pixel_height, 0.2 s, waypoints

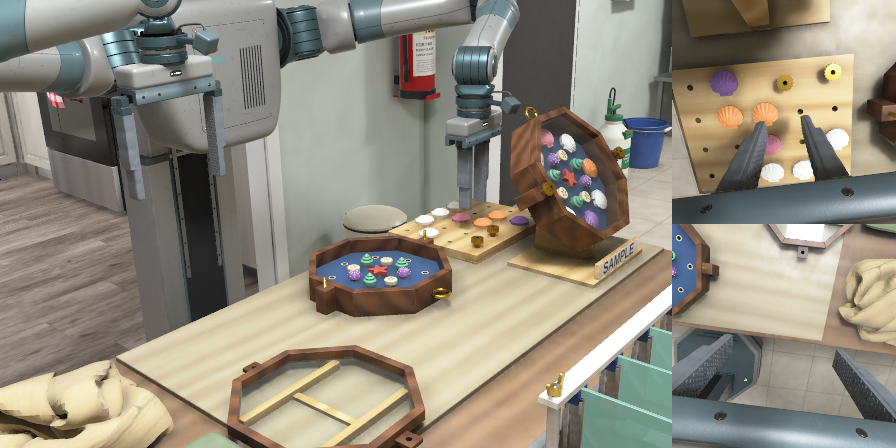R -240 299 1042, 0 100 0, -70 0 -72, 128. L 245 475 1411, 0 100 0, -65 0 -76, 43. Base. Camera 566, -2 34 94, 100 5 0

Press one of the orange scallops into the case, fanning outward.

R178178266500500500500 L481203073500506500500 B500500500
